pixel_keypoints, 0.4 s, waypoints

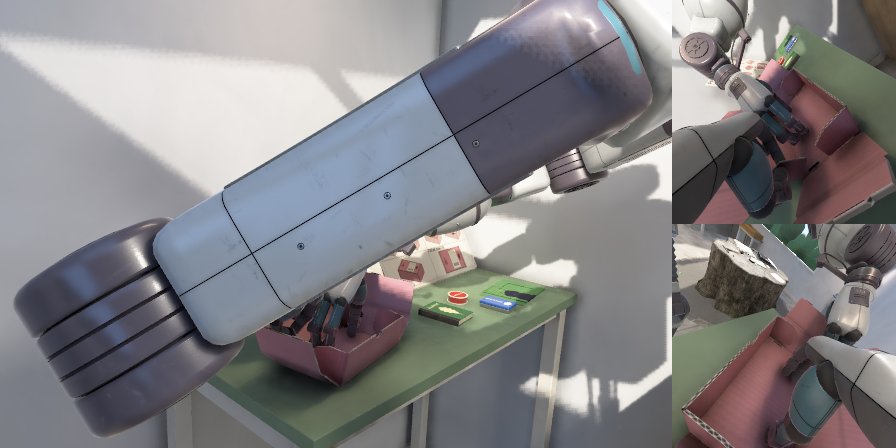R 6 229 1054, -10 96 25, -52 16 -84, 83, tips 21 7 153, 30 111 154, 6 110 155. L -96 208 972, -35 85 39, -52 16 -84, 0, tips 23 -47 132, 28 -65 136, 9 -56 79. Base. Camera 1267, 3 -98 -21

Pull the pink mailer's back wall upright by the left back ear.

R506587503510663485494678520t502531497i499479499m499484498 L471592500446672500452667500t504481488i505522483m500500500 B500500500
